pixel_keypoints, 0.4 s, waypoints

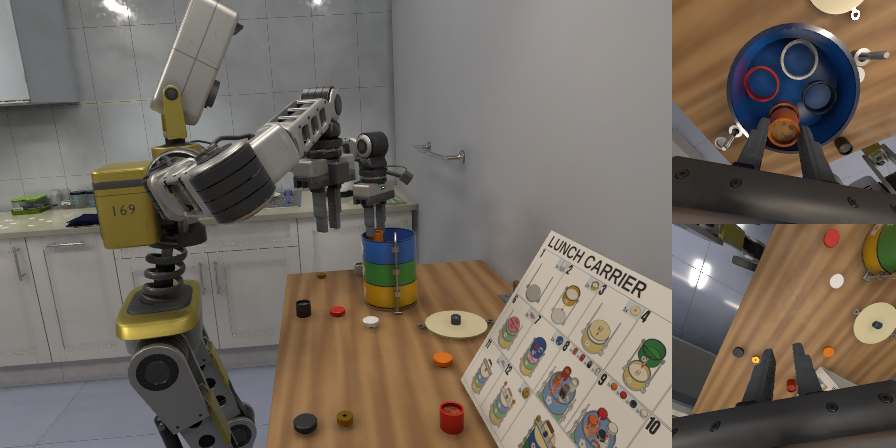R -14 -1 865, 6 97 24, 69 -22 69, 22. L 98 15 1180, 6 97 23, -63 22 -74, 34. Base. Camera 481, -6 -97 -24

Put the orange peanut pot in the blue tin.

L536442502533516505543510499
